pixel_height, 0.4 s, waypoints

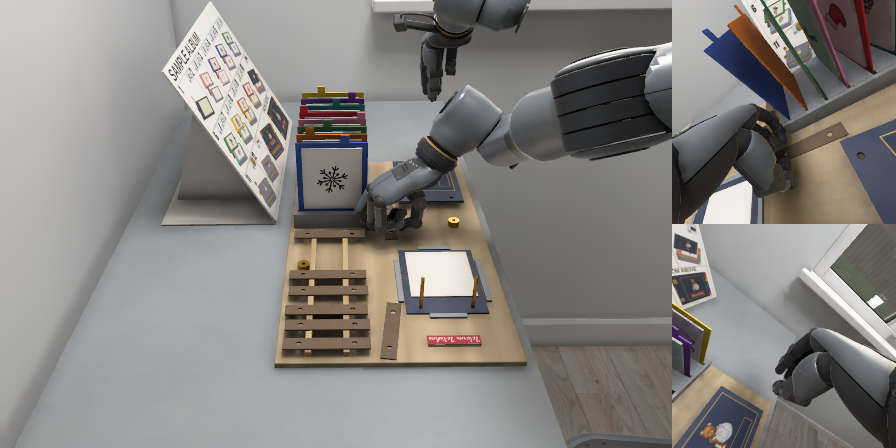R 164 420 1125, 0 100 5, 1 -5 100, 9, tips 17 34 123, 25 59 125, 6 60 124, -13 40 67. L 79 570 893, 0 100 0, 98 0 20, 11, tips 18 -27 107, 26 -66 109, 6 -44 75, -13 -40 67. Base. Camera 582, -1 53 85, 100 1 0

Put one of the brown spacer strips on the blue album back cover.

R431088162500500500501t500500500i500500500m500500500r500500500 L389232009t500500500i500501500m500500499r500500500 B500500500
